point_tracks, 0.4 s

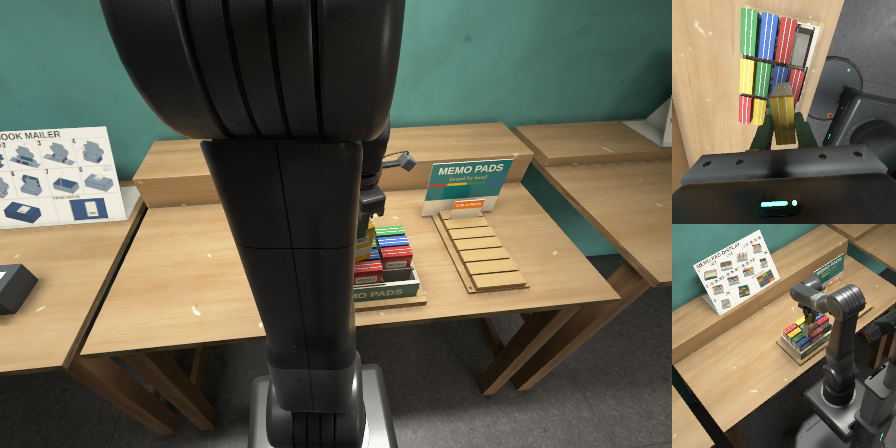R 42 5 656, -2 69 72, 38 67 -63, 30. Base. Head -6 44. Camera 698, 0 -72 -70
0: (359.8, 179.3, 0.569)
1: (350.4, 217.3, 0.672)
2: (360.6, 233.7, 0.640)
base: (0.000, 0.000, 0.000)
head: (-0.110, 0.771)

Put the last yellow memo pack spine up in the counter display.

0: (412.7, 182.2, 0.563)
1: (398.7, 220.3, 0.665)
2: (404.8, 236.0, 0.636)
head: (-0.108, 0.771)
